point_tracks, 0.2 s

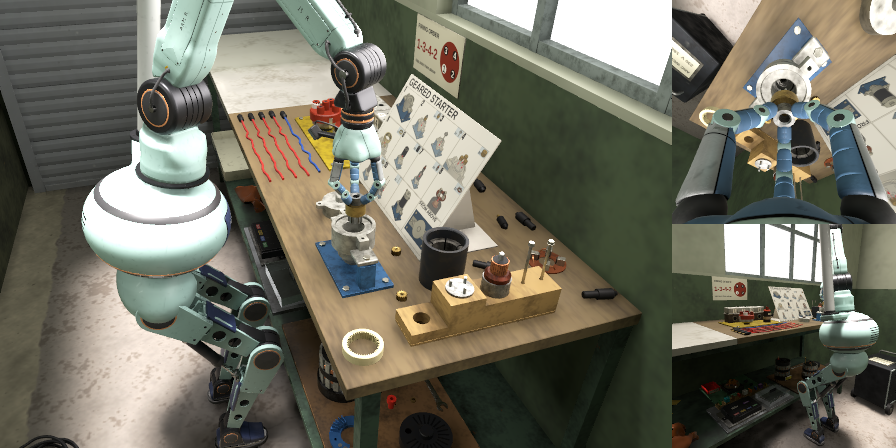R 38 -56 1100, 0 84 54, 85 -28 45, 20, tips 0 -17 146, 15 9 146, -16 10 146. Base. Camera 1509, 0 -84 -55
0: (355.9, 137.6, 1.036)
1: (345.9, 196.9, 1.091)
2: (362.9, 191.6, 1.109)
3: (0.000, -0.017, 0.146)
4: (0.015, 0.009, 0.146)
5: (-0.016, 0.010, 0.146)
base: (0.000, 0.000, 0.000)

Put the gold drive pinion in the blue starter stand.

0: (355.9, 138.5, 1.037)
1: (349.1, 196.7, 1.095)
2: (359.8, 193.4, 1.107)
3: (0.000, -0.005, 0.140)
4: (0.001, 0.000, 0.138)
5: (0.000, 0.001, 0.137)
